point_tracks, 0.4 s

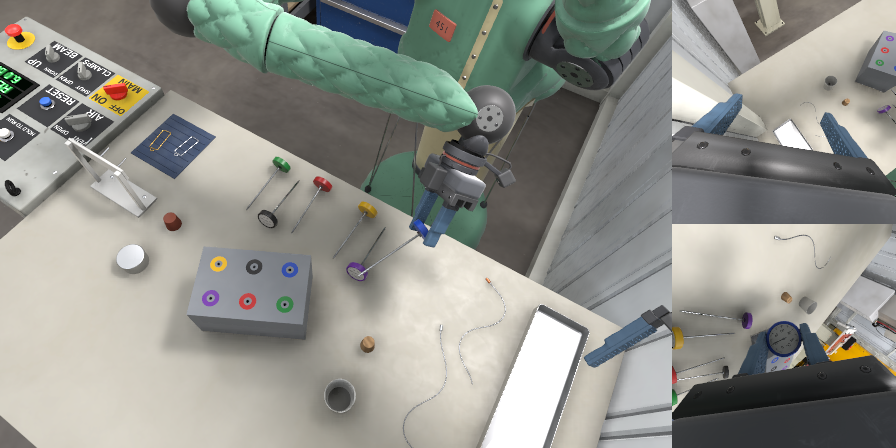R 150 13 733, -37 86 37, 28 48 -83, 43. L 303 187 430, -64 65 39, -26 -67 69, 110. Camera 834, 2 -48 -88
0: (456.2, 166.8, 0.689)
1: (414.9, 221.7, 0.759)
2: (431.9, 240.1, 0.706)
10: (763.2, 344.7, 0.383)
11: (594.5, 352.7, 0.475)
12: (693.2, 480.8, 0.386)

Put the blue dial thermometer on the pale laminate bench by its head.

0: (465.1, 191.3, 0.769)
1: (422.4, 240.7, 0.821)
2: (447.2, 255.3, 0.800)
10: (763.0, 344.5, 0.383)
11: (594.3, 352.6, 0.475)
12: (693.1, 480.7, 0.386)
